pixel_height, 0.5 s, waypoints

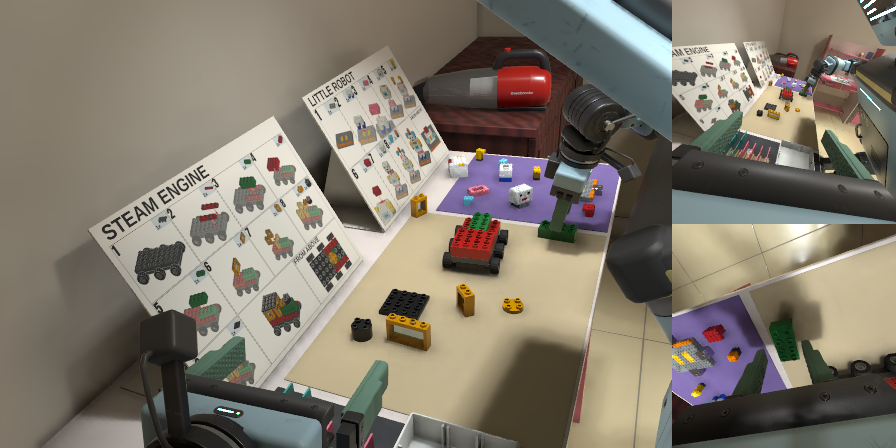R 353 533 966, -10 97 20, -51 12 -85, 48. L -56 311 360, 34 23 91, 94 0 -35, 110. Base. Camera 577, -5 47 88, 100 10 0

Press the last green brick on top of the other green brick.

R557227018475499487460 L301365266 B500500500
